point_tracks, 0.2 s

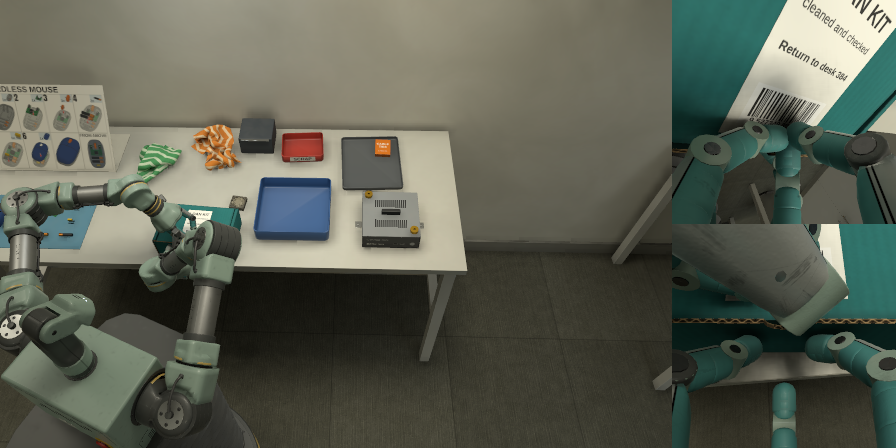R -445 97 1637, 8 -14 99, 83 56 1, 36, tips 0 -26 147, 23 13 147, -22 13 146. L -436 39 1632, 51 54 67, 50 -82 29, 0, tips 0 10 146, 5 -2 144, -8 -1 146. Base. Camera 1413, -1 -60 -80
0: (173.9, 263.3, 1.519)
1: (181.2, 249.7, 1.637)
2: (196.4, 260.0, 1.637)
3: (0.000, -0.026, 0.147)
4: (0.023, 0.013, 0.147)
5: (-0.022, 0.013, 0.146)
10: (163.0, 213.8, 1.552)
11: (193.4, 233.1, 1.635)
12: (189.6, 238.5, 1.629)
13: (0.000, 0.010, 0.146)
14: (0.005, -0.002, 0.144)
15: (-0.008, -0.001, 0.146)
base: (0.000, 0.000, 0.000)

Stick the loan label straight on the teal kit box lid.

0: (173.9, 263.4, 1.519)
1: (181.1, 249.7, 1.637)
2: (196.5, 260.1, 1.638)
5: (-0.023, 0.014, 0.146)
10: (162.9, 214.4, 1.553)
11: (193.2, 233.8, 1.636)
12: (189.4, 239.2, 1.630)
13: (0.000, 0.006, 0.145)
15: (-0.005, 0.000, 0.144)
